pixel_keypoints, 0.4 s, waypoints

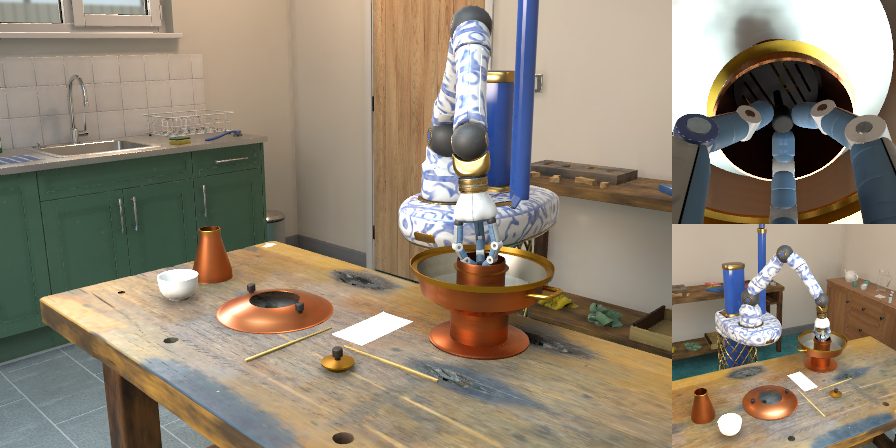R 298 79 1435, 11 98 15, -30 18 -94, 15, tips 0 -18 148, 14 8 147, -12 6 146. Base. Camera 1363, -2 -97 -24

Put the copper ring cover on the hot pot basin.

R637444493643526496640532491t500499499i502501500m497502500 B500500500
